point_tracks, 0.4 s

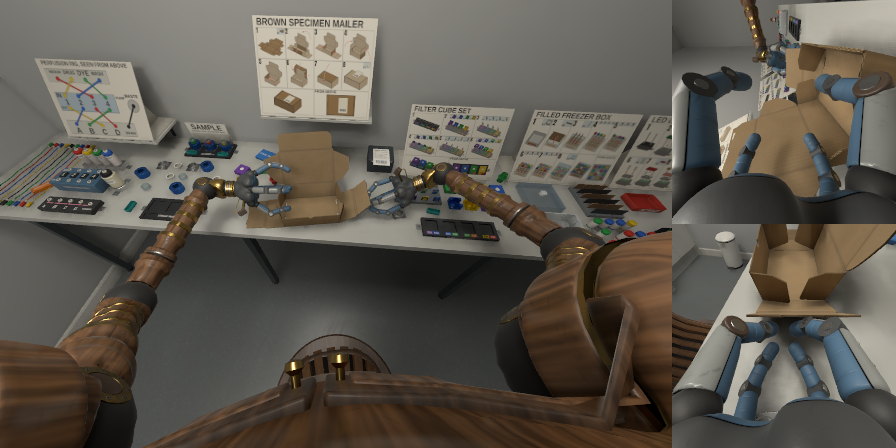R 144 -87 918, -87 34 35, 27 -26 93, 29, tips 0 -24 179, 24 0 178, 0 24 179, -24 0 179. L -187 -129 843, 99 -1 14, -2 98 19, 121, tips 0 70 179, 71 0 179, 0 -71 179, -66 -4 179. Base. Head -8 56. Camera 763, 0 -56 -83
0: (398.6, 190.3, 0.876)
1: (369.3, 202.8, 0.895)
2: (370.9, 200.7, 0.941)
3: (0.000, -0.024, 0.179)
4: (0.024, 0.000, 0.178)
5: (0.000, 0.024, 0.179)
6: (-0.024, 0.000, 0.179)
10: (252.1, 188.2, 0.826)
11: (285.8, 207.2, 0.856)
12: (284.9, 169.3, 0.829)
13: (0.000, 0.070, 0.179)
14: (0.071, 0.000, 0.179)
15: (0.000, -0.071, 0.179)
16: (-0.066, -0.004, 0.179)
base: (0.000, 0.000, 0.000)
head: (-0.138, 0.969)

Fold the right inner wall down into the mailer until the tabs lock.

0: (396.8, 189.5, 0.872)
1: (367.5, 202.1, 0.892)
2: (369.1, 200.1, 0.937)
4: (0.025, 0.000, 0.178)
10: (252.8, 189.3, 0.831)
11: (286.4, 208.2, 0.859)
12: (285.2, 169.9, 0.833)
13: (0.000, 0.072, 0.179)
16: (-0.072, 0.000, 0.179)
